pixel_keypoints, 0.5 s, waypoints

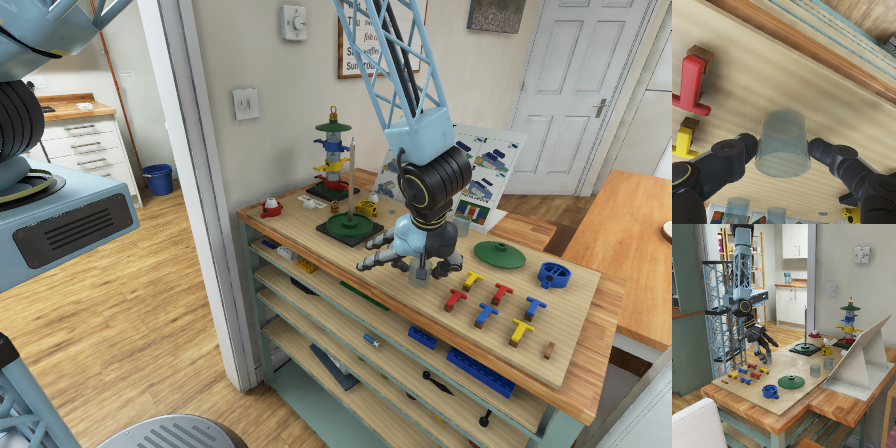R 185 97 706, 13 61 79, -95 -15 28, 47, tips 0 -37 175, 30 124 157, 0 34 178, -30 120 161. Camera 471, 1 -88 -48

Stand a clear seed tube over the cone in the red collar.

R587513495593564500571557492t500523494i500486511m500466489r500490508
